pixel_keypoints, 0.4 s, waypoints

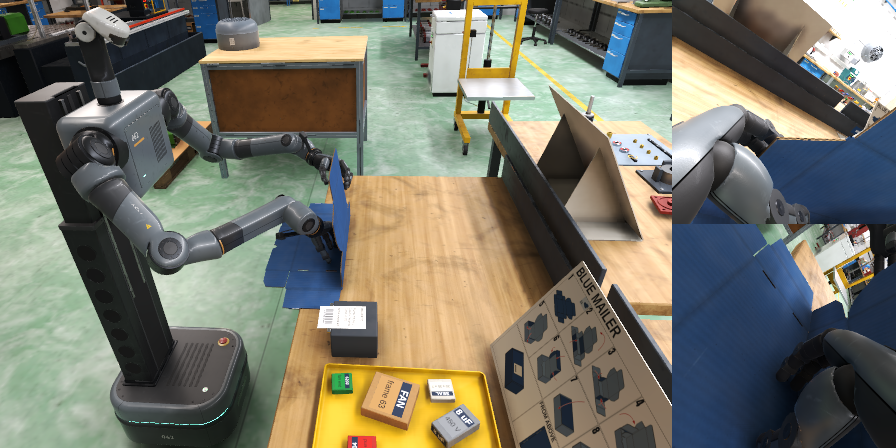R -18 87 1407, 38 81 46, 20 -55 81, 54, tips 17 11 124, 27 81 125, 6 83 125, -16 83 121. L 0 -145 1498, 11 77 -63, -99 5 -12, 48, tips 16 -14 124, 26 -78 125, 6 -79 125, -16 -80 121. Base. Camera 843, -4 -85 -53

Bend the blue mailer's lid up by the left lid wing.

R478499508490557502496534508t500500500i501510500m500500500r500500500 L494399502486435502509433502t500499500i500499500m500500500r500504500 B500500500
